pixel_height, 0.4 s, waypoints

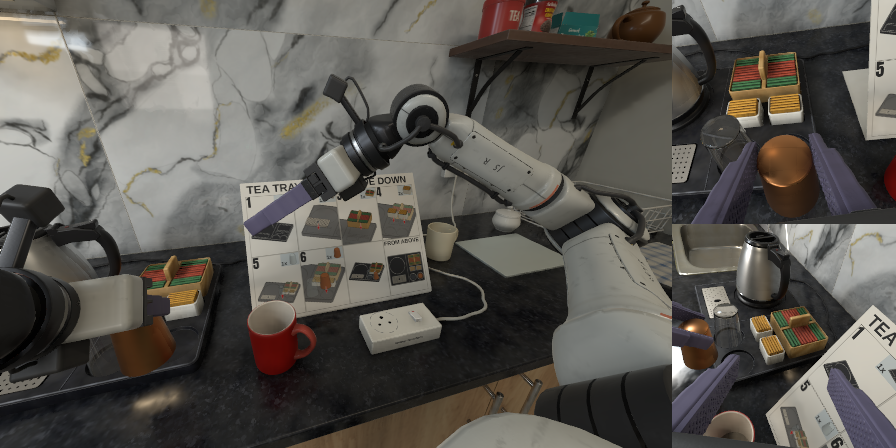R -106 151 385, -80 57 20, 24 0 97, 93. L -278 253 268, -24 65 72, 95 0 32, 53. Base. Head -46 24. Camera 407, 0 41 91, 100 0 0

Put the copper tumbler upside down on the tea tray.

R271212255 L151289144500500500491 B500500500
